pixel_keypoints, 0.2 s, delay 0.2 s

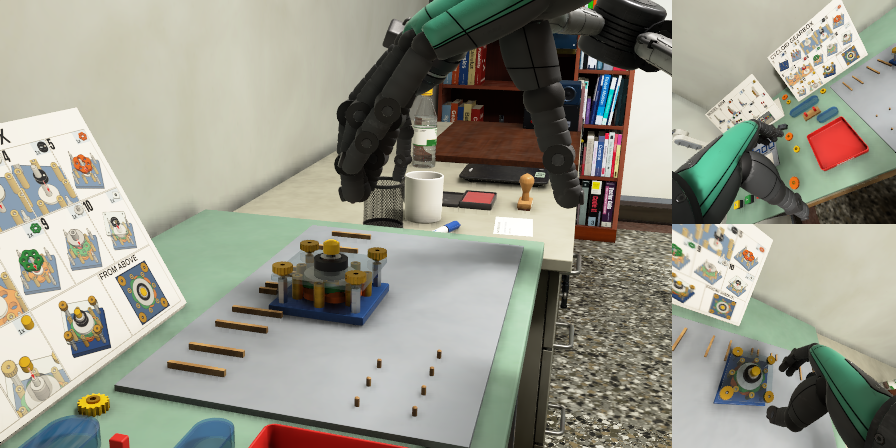R 52 -73 988, -2 96 27, -76 -18 62, 53, tips 15 12 124, 23 80 125, 7 81 125, -10 41 62, -22 39 56. L 73 -25 445, -1 96 28, 98 7 -21, 96, tips 15 12 123, 21 -106 124, 4 -106 125, -13 -107 122, -28 -104 102. Base. Camera 408, 1 -96 -28

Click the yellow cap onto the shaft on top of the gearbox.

R552259494575407492525396497t500496500i500504500m500504500r500500503l501500503 L636124500 B500500500
